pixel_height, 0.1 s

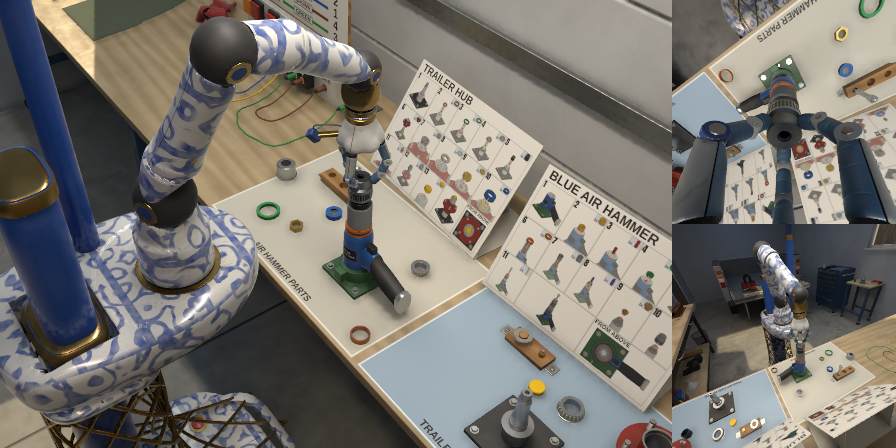R 53 955 1166, 2 100 2, 41 -3 91, 35, tips 0 -25 146, 21 14 146, -23 13 147. Base. Camera 1231, 0 68 73, 100 0 0

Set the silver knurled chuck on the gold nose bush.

R359178275500495500502t500498500i502500500m500501500 B500500500
